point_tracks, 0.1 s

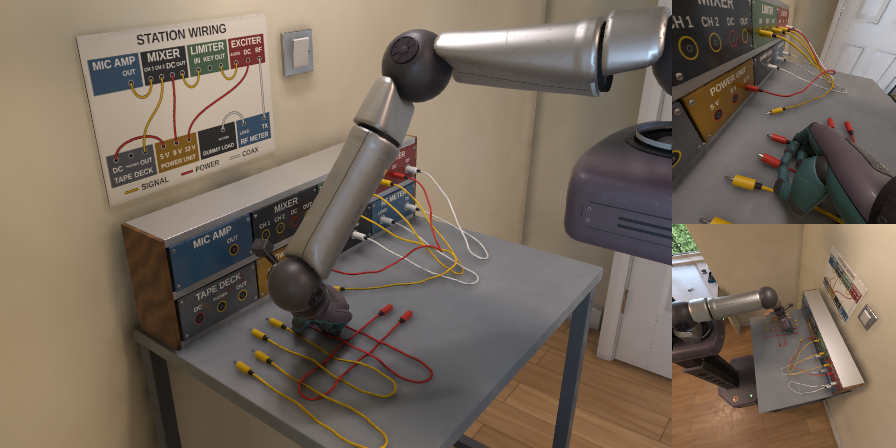R -48 182 1062, -29 69 66, 71 -31 63, 0, tips 18 37 106, 19 52 108, 6 45 63, -10 41 56, -22 42 51. Base. Camera 594, -3 -91 -41
0: (327.4, 284.2, 0.983)
1: (303.7, 329.0, 1.056)
2: (312.1, 324.2, 1.069)
3: (0.018, 0.037, 0.106)
4: (0.019, 0.052, 0.108)
5: (0.006, 0.045, 0.063)
6: (-0.010, 0.041, 0.056)
7: (-0.022, 0.042, 0.051)
base: (0.000, 0.000, 0.000)

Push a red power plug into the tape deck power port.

0: (322.7, 274.0, 0.972)
1: (298.2, 320.6, 1.043)
2: (306.8, 316.1, 1.056)
3: (0.020, 0.057, 0.094)
4: (0.024, 0.034, 0.094)
6: (-0.010, 0.043, 0.055)
7: (-0.021, 0.041, 0.051)
